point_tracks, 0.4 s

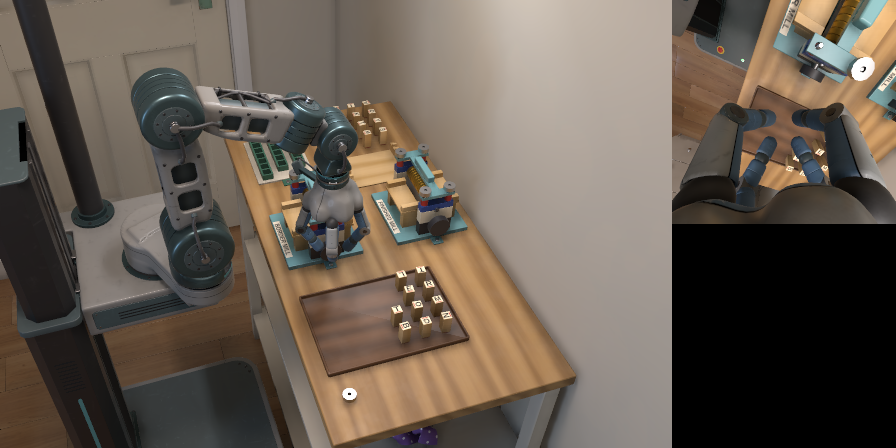R -6 38 1426, 0 73 68, 100 2 -2, 36, tips 0 -28 157, 28 0 157, 0 27 157, -28 0 157. Base. Camera 1141, 0 -74 -68
0: (331.9, 195.5, 1.344)
1: (317.6, 242.1, 1.427)
2: (346.5, 242.7, 1.425)
3: (0.000, -0.028, 0.157)
4: (0.028, 0.000, 0.157)
5: (0.000, 0.027, 0.157)
6: (-0.028, 0.000, 0.157)
base: (0.000, 0.000, 0.000)

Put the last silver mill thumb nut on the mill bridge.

0: (340.4, 255.2, 1.288)
1: (326.8, 306.0, 1.360)
2: (353.3, 295.6, 1.379)
3: (0.000, -0.027, 0.157)
6: (-0.027, 0.000, 0.157)
